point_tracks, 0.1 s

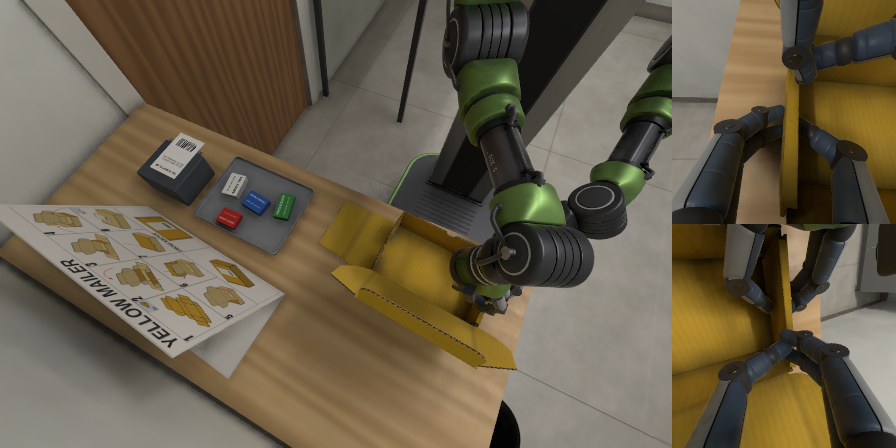R 265 140 570, 37 55 75, 77 27 -57, 0, tips 0 0 143, 12 4 146, -12 5 146. L 304 138 628, -33 86 39, -85 -45 26, 5, tips 0 16 144, 12 -6 146, -12 -7 144. Base. Camera 670, -5 -41 -91
0: (478.0, 270.9, 0.480)
1: (473.7, 296.8, 0.576)
2: (485.0, 301.3, 0.565)
3: (0.000, 0.000, 0.143)
4: (0.012, 0.004, 0.146)
5: (-0.012, 0.005, 0.146)
10: (518.8, 241.9, 0.581)
11: (479.2, 288.3, 0.631)
12: (491.4, 294.6, 0.624)
13: (0.000, 0.016, 0.144)
14: (0.012, -0.006, 0.146)
15: (-0.012, -0.007, 0.144)
base: (0.000, 0.000, 0.000)

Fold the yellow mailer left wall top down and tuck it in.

0: (474.8, 272.0, 0.489)
1: (471.0, 297.3, 0.585)
2: (482.1, 301.8, 0.574)
3: (0.000, 0.007, 0.139)
4: (0.012, -0.006, 0.141)
5: (-0.012, -0.003, 0.143)
10: (518.4, 242.4, 0.582)
11: (480.2, 289.1, 0.632)
12: (490.1, 294.3, 0.627)
13: (0.000, 0.009, 0.142)
14: (0.012, 0.002, 0.143)
15: (-0.012, -0.003, 0.143)
